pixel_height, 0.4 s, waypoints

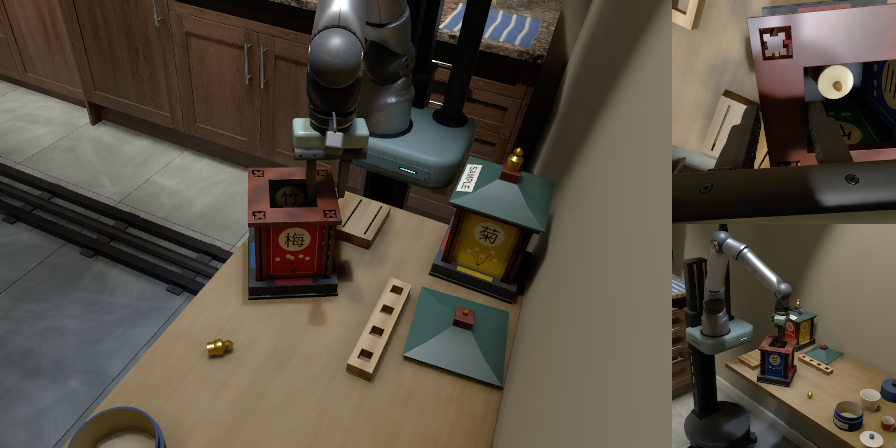R 24 509 675, 1 100 0, -99 1 -13, 38. Camera 686, 5 65 76, 100 -8 0

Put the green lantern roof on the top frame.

R326185185500497500510
